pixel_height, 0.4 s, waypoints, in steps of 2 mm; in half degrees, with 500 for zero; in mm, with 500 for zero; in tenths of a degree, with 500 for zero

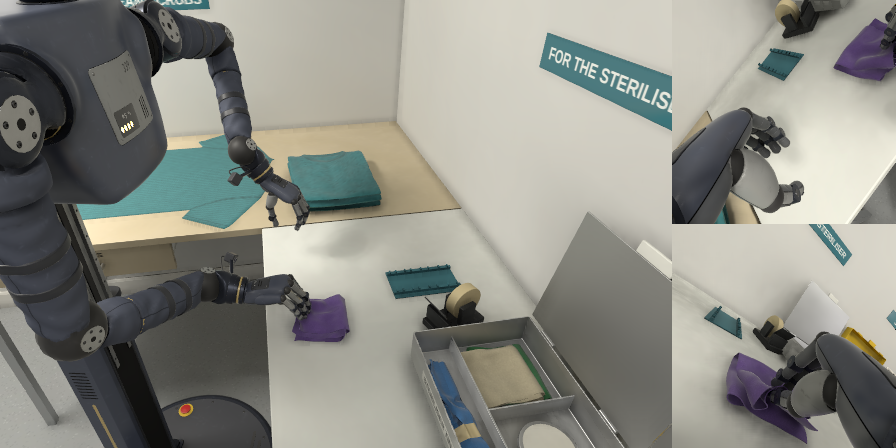R -81 720 737, 65 76 1, 76 -65 -3, 0, tips 14 36 126, 21 51 126, 4 50 127, -12 47 122, -27 49 110. L -139 658 983, 0 100 0, -98 0 22, 45, tips 15 -17 124, 21 -77 125, 4 -76 125, -12 -77 121, -28 -80 109. Base. Camera 1611, -1 56 83, 100 1 0

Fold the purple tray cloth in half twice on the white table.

R305303449507500499500t501513496i499492498m500496498 L286223476500500500499t500499500i500500500m500500500r500500500l500500500 B500500500
